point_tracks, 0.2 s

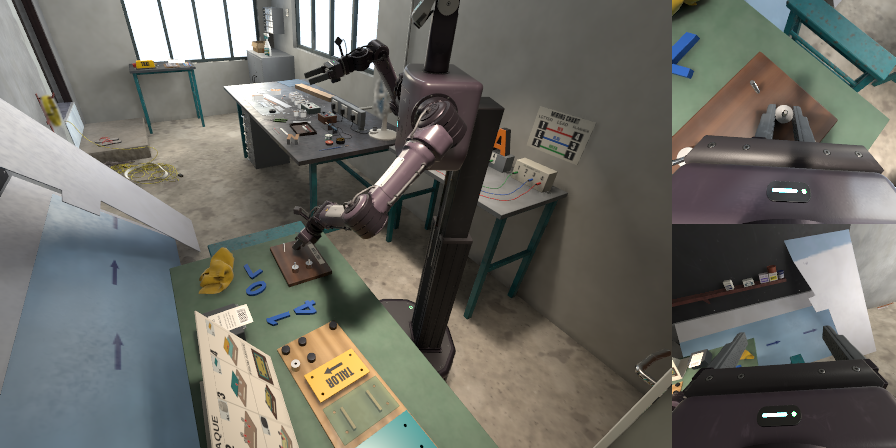R -101 -561 1320, -94 35 -2, -22 -54 81, 110. L -151 81 1355, -53 52 67, 45 -50 74, 24. Base. Camera 878, 2 -82 -57
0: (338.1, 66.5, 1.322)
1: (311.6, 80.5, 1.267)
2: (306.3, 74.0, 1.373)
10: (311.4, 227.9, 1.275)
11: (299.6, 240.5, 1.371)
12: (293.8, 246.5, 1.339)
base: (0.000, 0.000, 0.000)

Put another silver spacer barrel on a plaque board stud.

0: (338.0, 66.5, 1.322)
1: (311.5, 80.6, 1.267)
2: (306.3, 74.0, 1.373)
10: (311.5, 228.1, 1.275)
11: (300.6, 239.8, 1.376)
12: (293.0, 247.7, 1.334)
